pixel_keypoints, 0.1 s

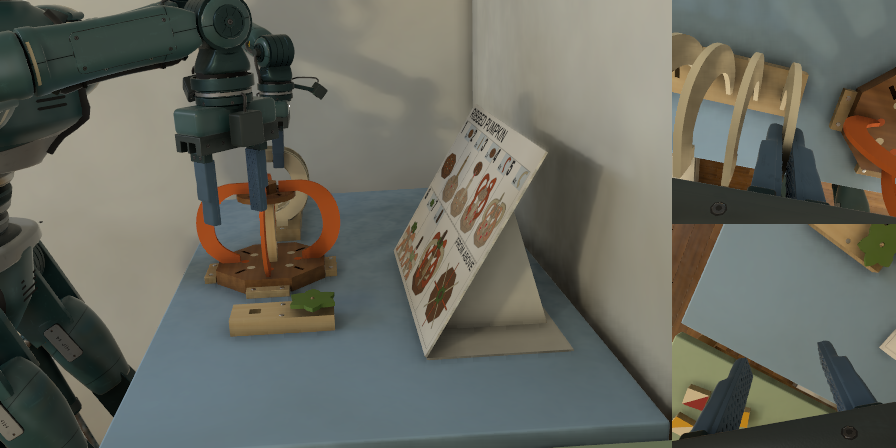R -116 -19 863, 6 95 30, 69 -25 68, 58. L -111 -123 1449, 2 96 29, 3 29 -96, 5. Base. Camera 455, -6 -95 -29

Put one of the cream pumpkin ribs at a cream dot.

R389319500 L439284492441379494442376491 B500500500
